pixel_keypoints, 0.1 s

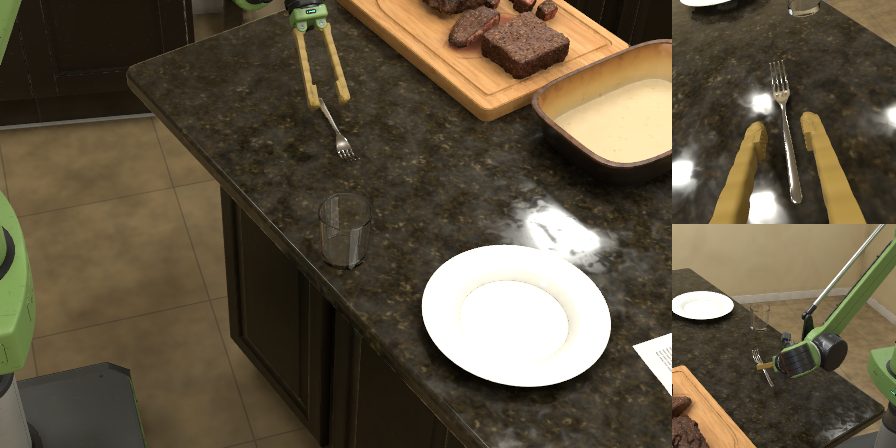R -13 -217 1922, 24 97 -10, -95 20 -24, 36. Camera 1223, 2 -72 -69

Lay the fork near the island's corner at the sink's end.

R478230502509325502478333502
